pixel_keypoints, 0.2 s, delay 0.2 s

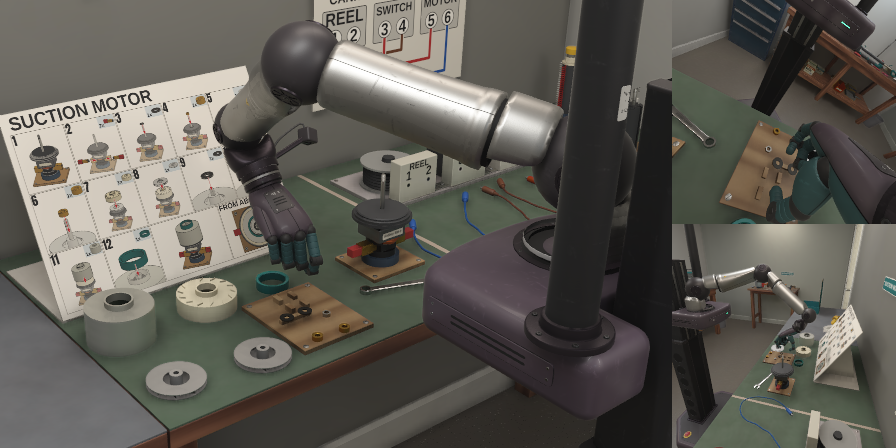R -56 69 1578, 9 87 49, 53 38 -76, 30, tips 16 13 112, 17 73 108, 6 44 75, -10 40 66, -21 39 59. Base. Camera 808, 2 -90 -43

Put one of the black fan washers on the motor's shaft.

R449515483444612478454630481t500508494i501495499m500500499r500500500l500500499 B500500500
